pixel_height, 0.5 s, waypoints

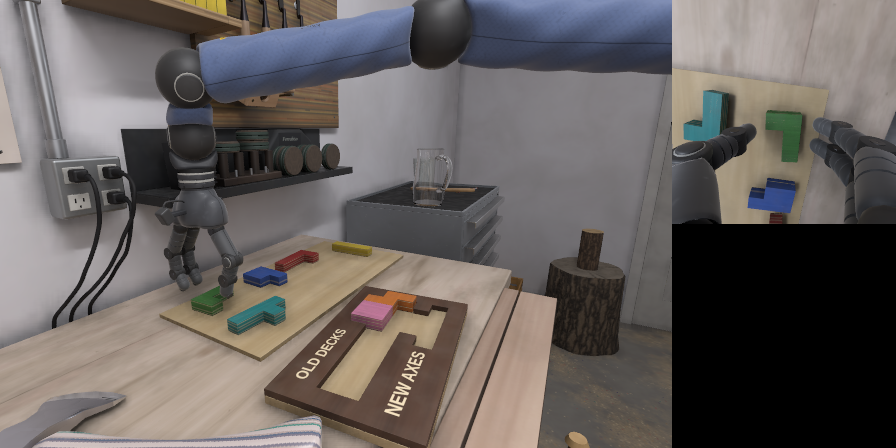R -246 266 633, -1 100 0, -88 0 48, 72, tips 0 -48 177, 15 47 178, -15 47 178. Camera 329, 0 24 97, 100 2 0

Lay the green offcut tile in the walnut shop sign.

R207292040499499499485t500508500i500492500m500492500
